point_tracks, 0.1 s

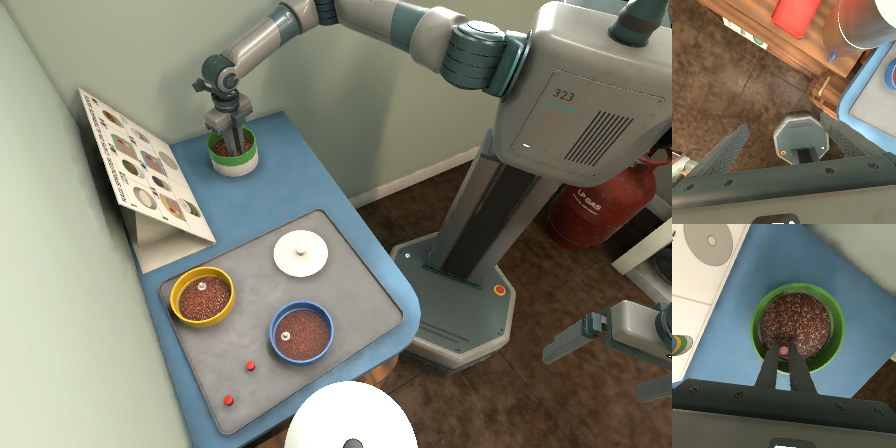R -293 -212 1146, -6 58 81, 59 -64 50, 17. L 395 225 587, -6 58 82, -92 -34 18, 128. Base. Camera 902, 6 -58 -81
0: (229.2, 118.7, 1.049)
1: (231.2, 154.5, 1.137)
2: (240.1, 147.8, 1.155)
10: (653.7, 346.7, 0.489)
11: (546.1, 352.0, 0.600)
12: (648.1, 392.3, 0.574)
base: (0.000, 0.000, 0.000)

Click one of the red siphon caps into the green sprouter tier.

0: (228.9, 117.7, 1.046)
1: (233.0, 152.0, 1.139)
2: (237.9, 148.3, 1.149)
10: (653.3, 346.1, 0.489)
11: (545.8, 351.7, 0.600)
12: (647.9, 392.0, 0.574)
